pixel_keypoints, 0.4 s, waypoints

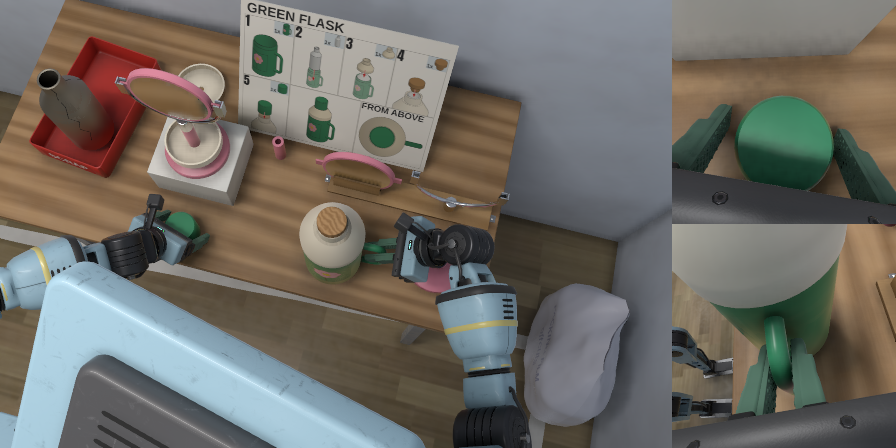R 72 54 1208, -71 8 70, 19 -94 29, 14. L -315 7 1314, 28 -22 93, 86 50 -14, 88. Base. Camera 2024, 0 -29 -96

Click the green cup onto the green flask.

R587536500536548502537533498 L319524505372522505330483505 B500500500
